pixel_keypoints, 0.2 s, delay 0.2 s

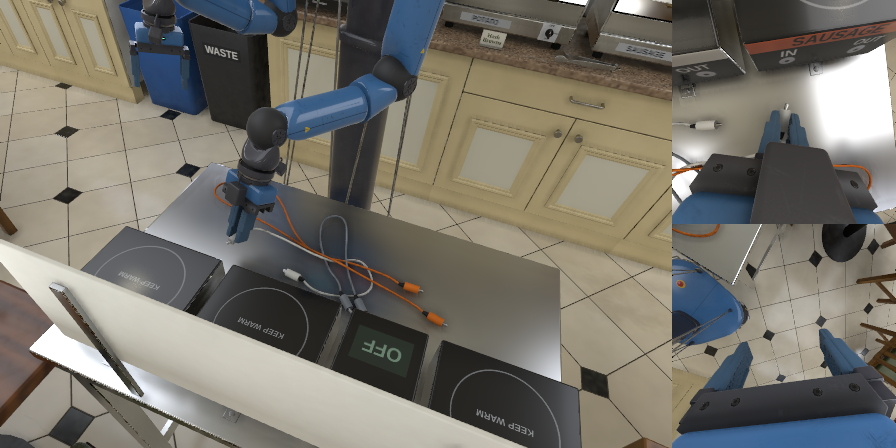R -418 -341 968, -23 76 61, -89 10 -45, 94. L -197 18 816, -34 84 42, -75 -51 41, 15. Base. Camera 680, 7 -68 -73

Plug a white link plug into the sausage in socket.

R324208500 L395438506381518495389524507 B500500500
